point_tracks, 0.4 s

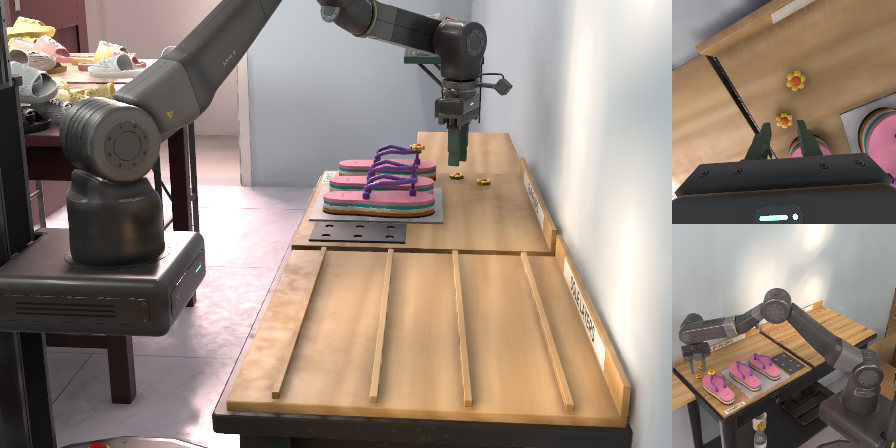R 237 -130 1781, 0 96 30, -42 27 -86, 36. Base. Camera 459, -1 -96 -30
0: (458.8, 95.0, 1.745)
1: (461.0, 153.4, 1.805)
2: (452.1, 159.4, 1.756)
base: (0.000, 0.000, 0.000)

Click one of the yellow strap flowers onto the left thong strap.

0: (458.2, 110.1, 1.753)
1: (460.4, 167.7, 1.813)
2: (451.4, 174.1, 1.764)
